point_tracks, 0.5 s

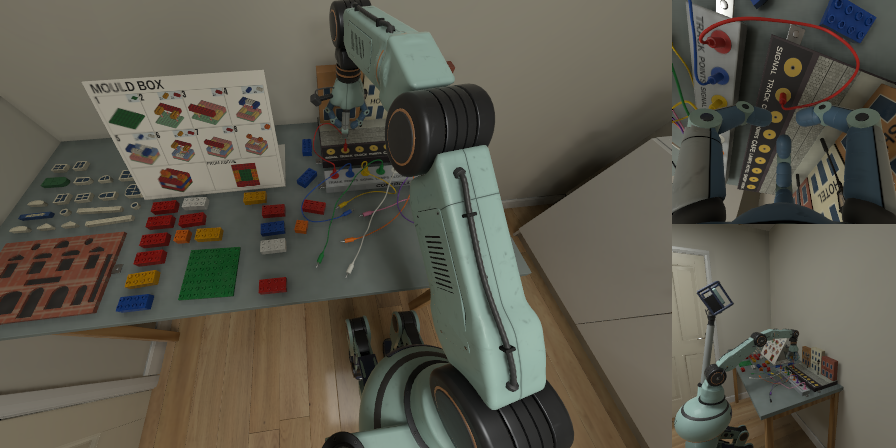R 30 -284 676, 0 50 87, 9 -86 50, 30, tips 0 -23 132, 20 11 132, -20 11 133. Base. Camera 553, 0 -50 -87
0: (346.7, 88.3, 0.572)
1: (344.4, 134.5, 0.663)
2: (345.5, 123.6, 0.688)
3: (0.000, -0.023, 0.132)
4: (0.020, 0.011, 0.132)
5: (-0.020, 0.011, 0.133)
base: (0.000, 0.000, 0.000)

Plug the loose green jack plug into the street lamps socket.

0: (346.9, 84.1, 0.563)
1: (344.5, 131.5, 0.654)
2: (345.6, 120.5, 0.679)
3: (0.000, -0.023, 0.133)
4: (0.021, 0.012, 0.132)
5: (-0.020, 0.012, 0.132)
